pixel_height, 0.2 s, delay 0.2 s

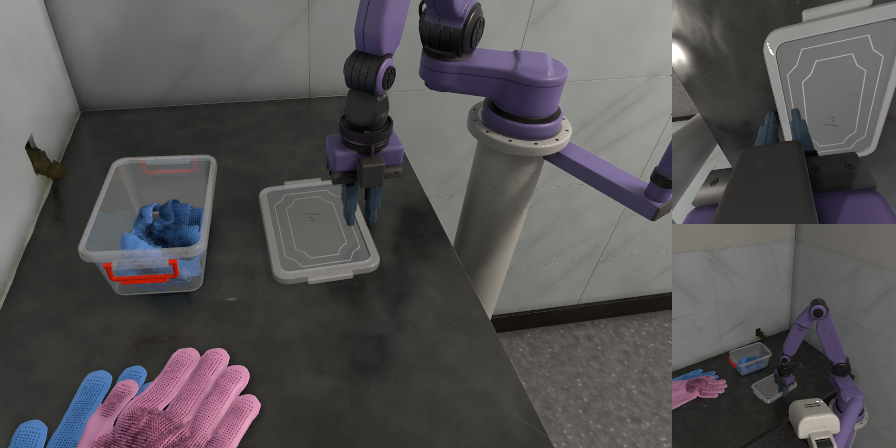R 46 475 583, 0 100 0, -98 0 -22, 22. Camera 495, 1 65 76, 100 -2 0

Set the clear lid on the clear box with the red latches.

R359213018500500500478
